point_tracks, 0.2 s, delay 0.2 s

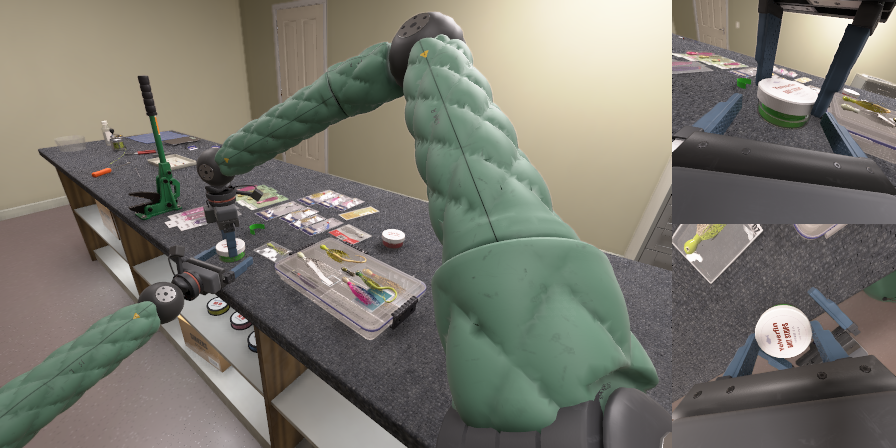R -278 54 846, -1 89 45, 46 40 -79, 71. L -278 86 857, 45 -40 80, 89 20 -40, 110. Camera 1432, 0 -89 -45
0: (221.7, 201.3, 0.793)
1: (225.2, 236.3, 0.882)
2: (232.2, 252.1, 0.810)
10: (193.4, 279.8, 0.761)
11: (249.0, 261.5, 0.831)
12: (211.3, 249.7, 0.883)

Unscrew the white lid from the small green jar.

0: (221.7, 201.5, 0.792)
1: (225.6, 237.2, 0.878)
2: (231.8, 251.3, 0.814)
10: (196.3, 277.7, 0.767)
11: (251.2, 259.7, 0.837)
12: (213.6, 248.1, 0.889)
